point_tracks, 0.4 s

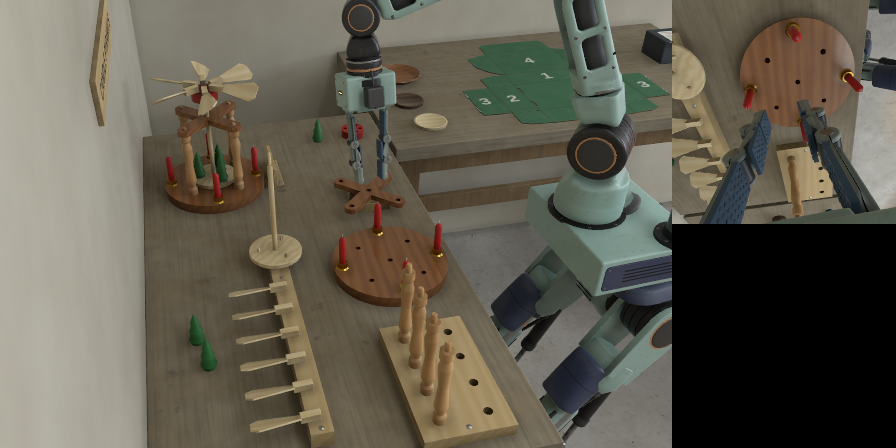R 65 -103 1342, 8 91 40, 94 -20 27, 34. Base. Camera 900, -1 -82 -58
0: (365.6, 105.4, 1.294)
1: (356.0, 170.6, 1.335)
2: (382.7, 165.5, 1.349)
base: (0.000, 0.000, 0.000)

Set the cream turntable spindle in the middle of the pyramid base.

0: (315.3, 74.7, 1.262)
1: (301.1, 140.3, 1.310)
2: (330.6, 140.5, 1.309)
